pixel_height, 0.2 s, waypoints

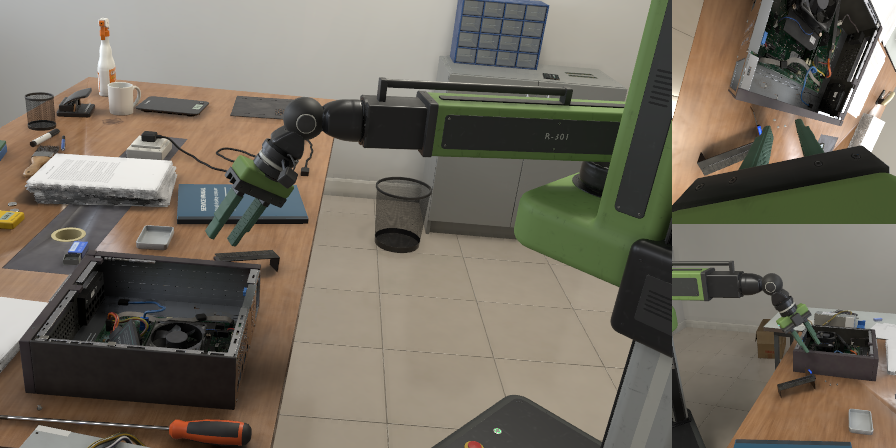R -159 554 1150, -51 85 -9, -71 -48 -51, 39. Camera 689, 3 41 91, 100 -8 0

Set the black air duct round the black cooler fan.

R219239107502505468500
